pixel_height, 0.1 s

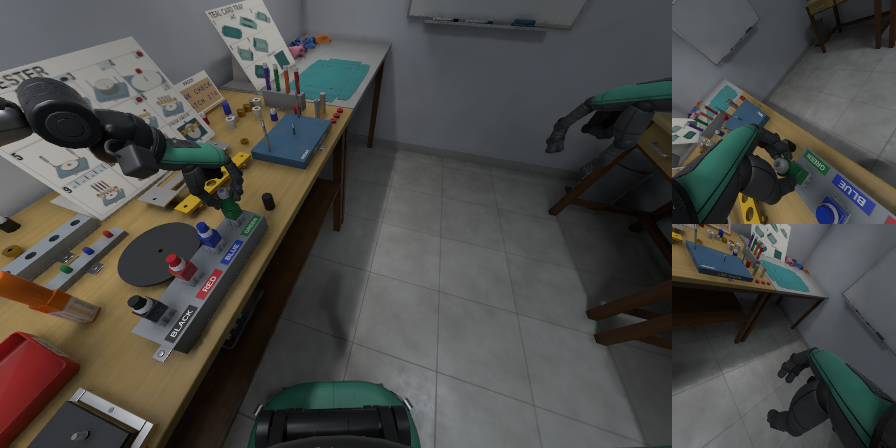R 411 226 336, 0 100 0, -23 0 97, 47, tips 15 16 125, 24 77 125, 6 78 125, -9 41 66, -21 39 60. L -214 309 311, 0 100 -1, -63 -1 -78, 20, tips 15 -30 124, 24 -65 125, 6 -65 125, -10 -41 57, -22 -41 51. Base. Camera 427, 0 78 63, 100 -1 0

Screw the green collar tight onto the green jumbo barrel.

R571154200500500500499t500500500i500500500m500499500r500500500l500500500 L224197118500544499485t500487496i499507498m500506497r500499499l500499499 B500500500
